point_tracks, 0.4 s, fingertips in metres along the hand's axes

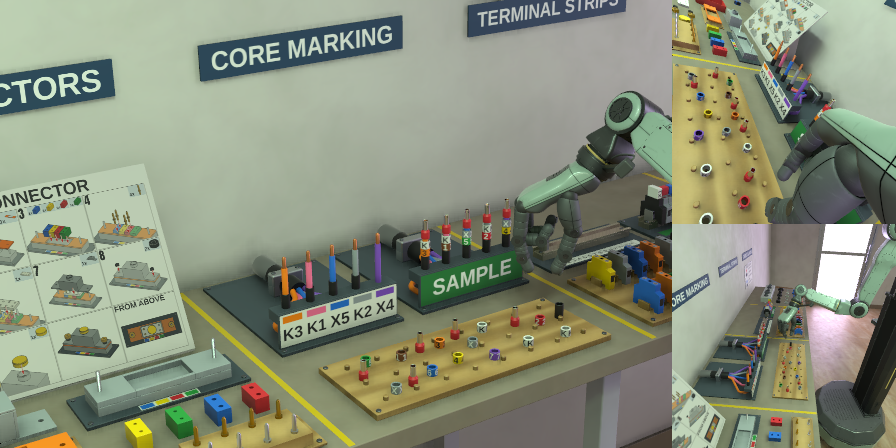R 324 61 1755, -1 97 24, -97 -7 23, 12, tips 19 34 149, 21 78 150, 8 52 90, -13 49 79. Base. Camera 804, -3 -93 -37
0: (546.2, 187.0, 1.726)
1: (552.0, 262.7, 1.751)
2: (531.5, 261.1, 1.758)
3 thumb: (0.019, 0.034, 0.149)
4 index: (0.021, 0.078, 0.150)
5 middle: (0.008, 0.052, 0.090)
6 ring: (-0.013, 0.049, 0.079)
base: (0.000, 0.000, 0.000)

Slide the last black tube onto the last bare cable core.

0: (562.5, 222.2, 1.746)
1: (568.6, 296.5, 1.771)
2: (548.3, 295.0, 1.778)
3 thumb: (0.019, 0.034, 0.148)
4 index: (0.020, 0.079, 0.150)
base: (0.000, 0.000, -0.001)
